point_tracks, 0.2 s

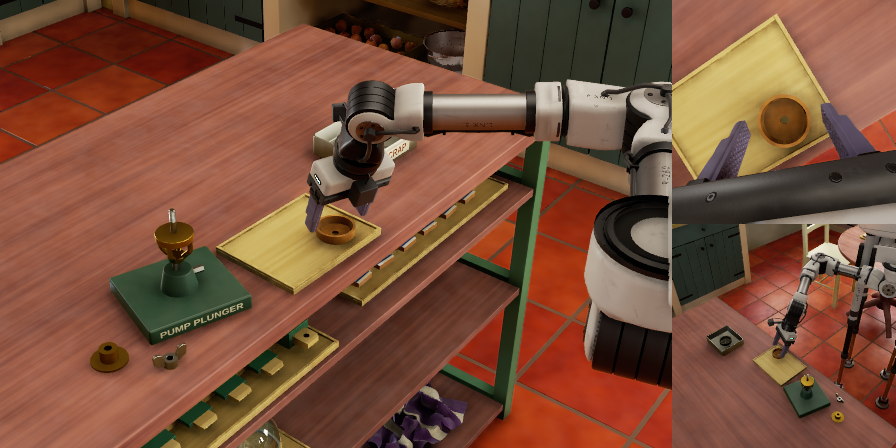R 2 -15 1467, -20 59 79, 86 -28 43, 76. Camera 851, 1 -83 -56
0: (353.9, 161.7, 1.373)
1: (308.1, 222.3, 1.446)
2: (364.0, 204.2, 1.487)

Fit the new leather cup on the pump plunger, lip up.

0: (353.8, 161.1, 1.373)
1: (308.1, 222.2, 1.446)
2: (364.0, 204.2, 1.488)
